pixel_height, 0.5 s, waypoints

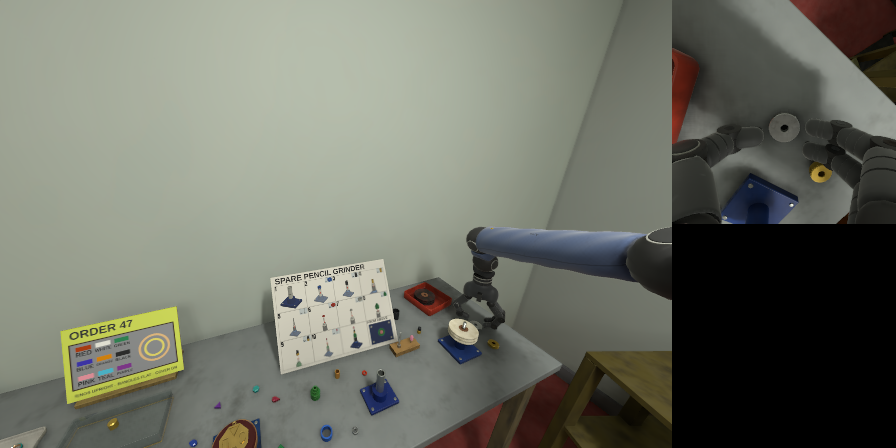R 548 675 708, 6 100 -4, 81 -8 -59, 46, tips 0 -35 159, 15 34 160, -15 33 160. Base. Camera 700, 0 35 94, 100 0 0

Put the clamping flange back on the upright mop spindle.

R474325001500500500501t500500500i500501500m500499500 B500500500
